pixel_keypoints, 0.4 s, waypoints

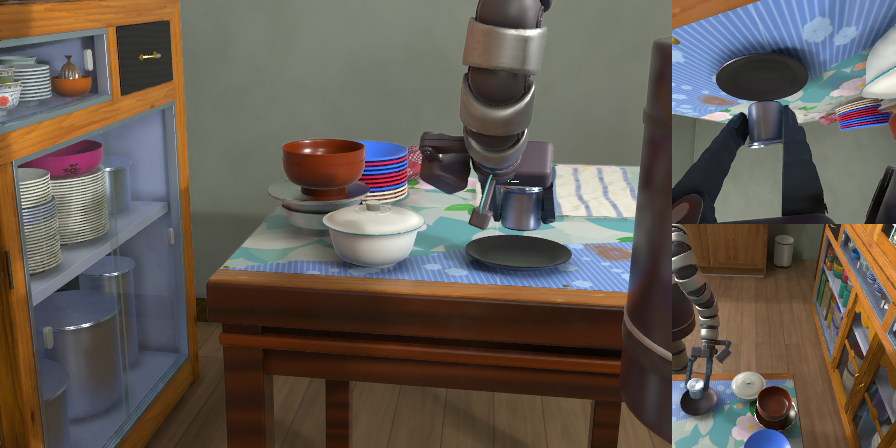R 253 -24 1280, 21 37 90, -97 -6 25, 60. Camera 419, 0 -96 -28

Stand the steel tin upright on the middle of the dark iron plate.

R662435502686486503642482500
